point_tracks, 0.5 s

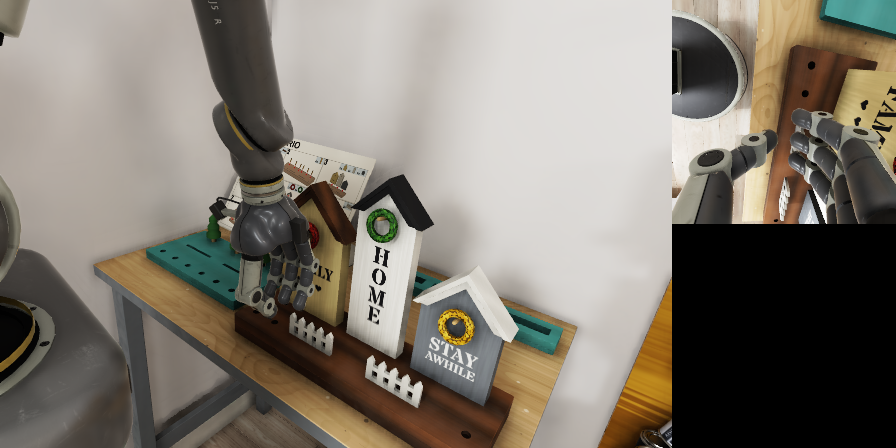R -93 118 661, 4 89 46, 52 -41 75, 14, tips 0 -20 176, 30 17 178, 0 18 178, -30 17 178. Base. Camera 492, 8 -92 -38
0: (267.2, 230.7, 0.606)
1: (268.8, 303.6, 0.648)
2: (282.3, 291.9, 0.674)
3: (0.000, -0.020, 0.176)
4: (0.030, 0.017, 0.178)
5: (0.000, 0.018, 0.178)
6: (-0.030, 0.017, 0.178)
base: (0.000, 0.000, 0.000)

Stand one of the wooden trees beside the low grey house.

0: (211.9, 195.7, 0.667)
1: (220.9, 268.4, 0.698)
2: (238.5, 251.8, 0.741)
3: (0.000, -0.030, 0.176)
4: (0.030, 0.027, 0.178)
5: (0.000, 0.028, 0.178)
6: (-0.030, 0.027, 0.178)
